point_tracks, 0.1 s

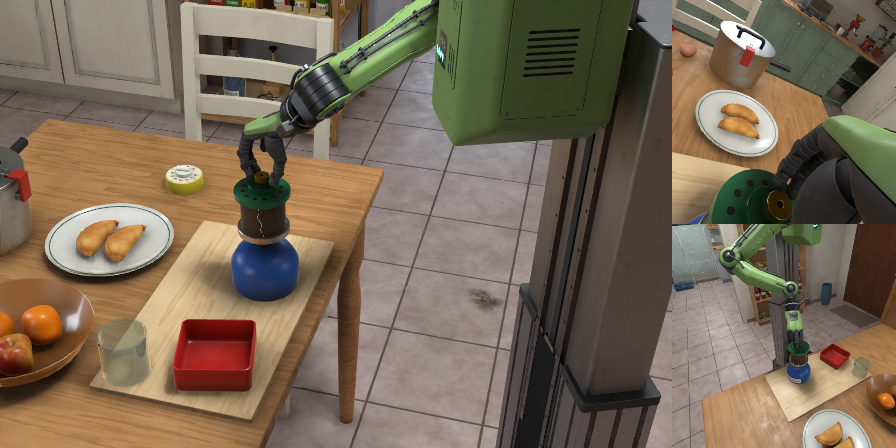R -126 -86 1612, -7 81 58, -77 -41 49, 32, tips 15 23 124, 24 70 125, 7 70 125, -10 40 63. Base. Camera 1086, 1 -83 -56
0: (263.8, 112.0, 1.543)
1: (273.3, 179.0, 1.600)
2: (251.3, 167.3, 1.625)
3: (0.015, 0.023, 0.124)
4: (0.024, 0.070, 0.125)
5: (0.007, 0.070, 0.125)
6: (-0.010, 0.040, 0.063)
base: (0.000, 0.000, 0.000)

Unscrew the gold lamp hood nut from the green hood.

0: (258.3, 112.2, 1.542)
1: (266.3, 180.8, 1.593)
2: (254.6, 166.1, 1.631)
6: (-0.010, 0.040, 0.065)
